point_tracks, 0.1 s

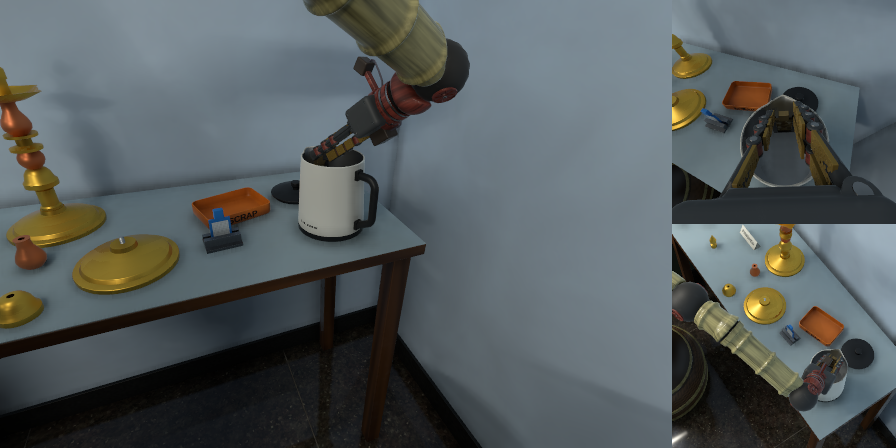R -22 -150 703, -61 24 76, 67 -36 65, 30. Camera 396, 4 -86 -51
0: (363.9, 121.6, 0.612)
1: (315.5, 151.9, 0.686)
2: (332.6, 146.5, 0.719)

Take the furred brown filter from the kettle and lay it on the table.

0: (362.0, 125.0, 0.617)
1: (314.2, 154.8, 0.691)
2: (331.3, 149.3, 0.724)
